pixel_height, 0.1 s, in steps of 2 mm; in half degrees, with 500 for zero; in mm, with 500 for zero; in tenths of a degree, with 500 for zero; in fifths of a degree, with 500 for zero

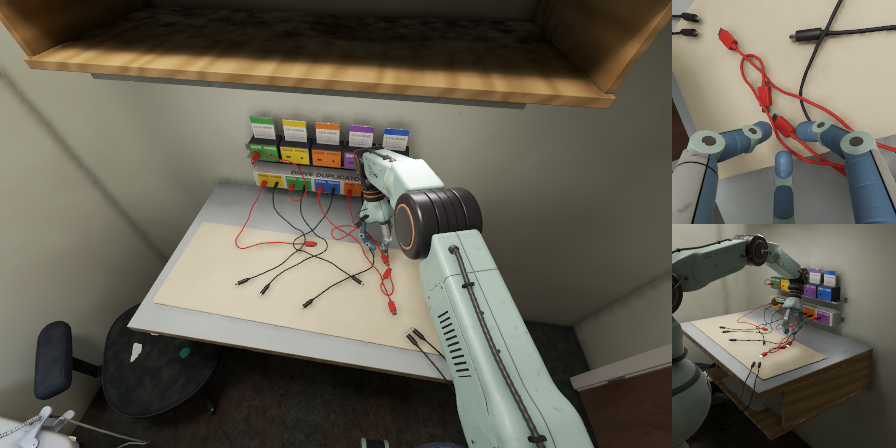R 133 670 480, 17 88 -44, -31 47 82, 27, tips 0 -22 146, 19 11 146, -18 10 146. Base. Head 8 50. Camera 1555, 0 77 64, 100 0 0

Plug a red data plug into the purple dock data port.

R380245442500500500498t500502500i498499500m502500500 B500500500
